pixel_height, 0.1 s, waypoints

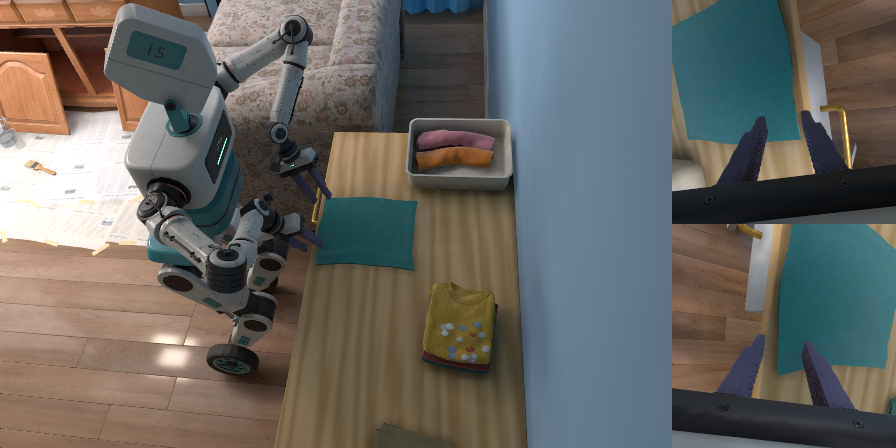R -239 1452 1022, 47 87 15, 88 -46 -12, 49. L -213 1442 1200, 41 87 -27, -88 46 13, 45. Base. Camera 1493, -9 79 60, 99 11 0

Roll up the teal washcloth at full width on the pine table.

R311247029500500498500 L320200033500500499500 B500500500
